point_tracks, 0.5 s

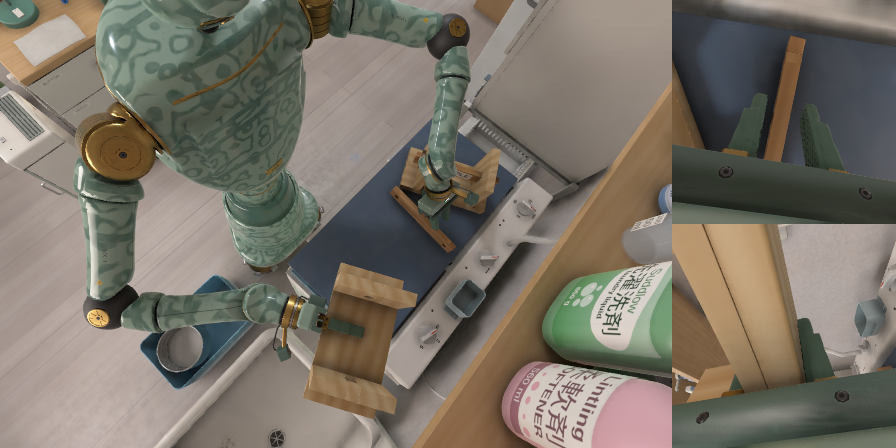R 43 221 661, 96 28 -1, -7 29 96, 26. L 294 -8 905, 27 60 75, -74 63 -24, 32. Base. Camera 1776, 7 -29 -95
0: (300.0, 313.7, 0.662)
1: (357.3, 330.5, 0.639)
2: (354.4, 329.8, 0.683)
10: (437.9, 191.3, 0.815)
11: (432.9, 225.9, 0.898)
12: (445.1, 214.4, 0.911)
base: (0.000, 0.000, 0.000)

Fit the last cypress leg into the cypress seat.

0: (299.9, 313.4, 0.661)
1: (356.9, 330.2, 0.642)
2: (354.7, 329.7, 0.676)
10: (434.9, 201.9, 0.853)
11: (430.5, 234.2, 0.937)
12: (442.2, 223.1, 0.950)
